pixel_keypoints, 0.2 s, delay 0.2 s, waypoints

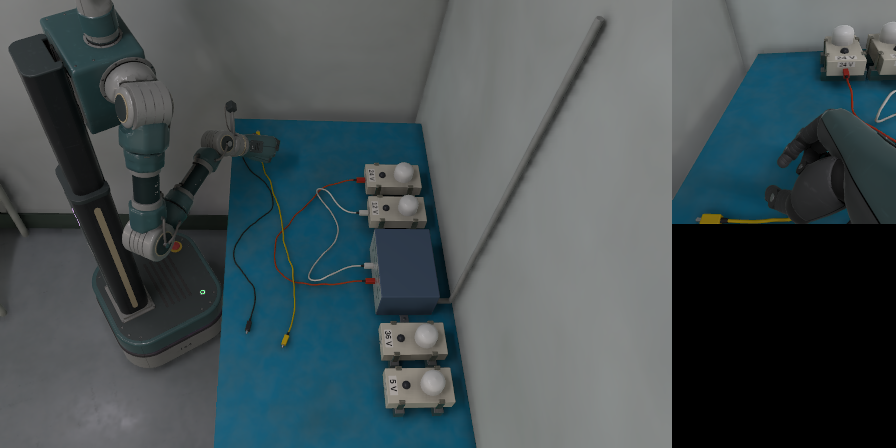R -205 -243 1827, 2 -13 99, 99 13 0, 11, tips 15 29 125, 15 65 125, 7 43 74, -10 40 66, -21 39 59. Base. Camera 2224, 9 -56 -82

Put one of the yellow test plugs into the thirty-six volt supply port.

R422369532416370528428369531t500500500i500501501m500500500r500500500l500500500 B500500500
